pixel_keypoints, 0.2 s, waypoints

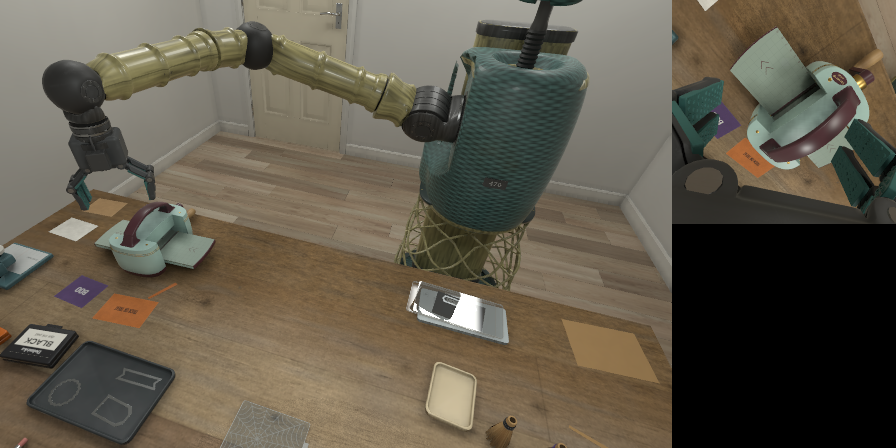R -459 -54 741, -5 78 62, 93 -19 31, 112. Camera 1370, 5 -78 -62

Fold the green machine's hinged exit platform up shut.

R257382504243473488312446519
